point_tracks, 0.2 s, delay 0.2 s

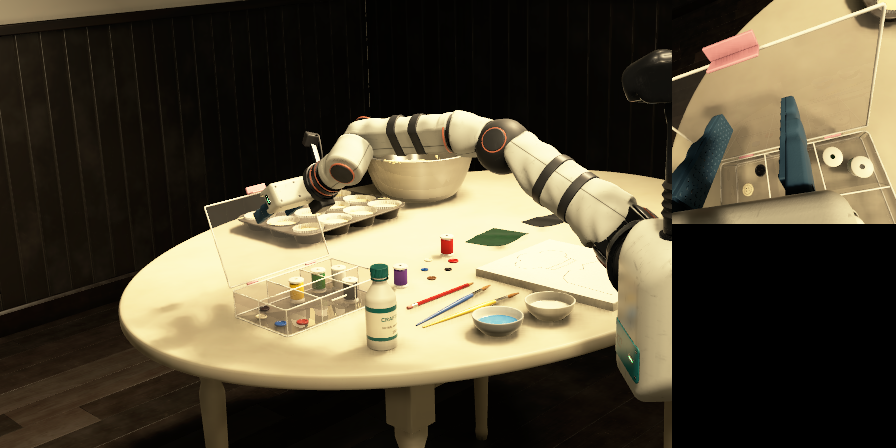R -89 -28 1826, -53 37 76, 75 -22 63, 56. Camera 638, -5 -96 -28
0: (320.3, 181.1, 1.735)
1: (269.9, 212.0, 1.802)
2: (302.3, 203.4, 1.850)

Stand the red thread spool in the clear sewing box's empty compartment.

0: (352.3, 175.6, 1.733)
1: (309.0, 206.5, 1.816)
2: (343.3, 200.9, 1.850)
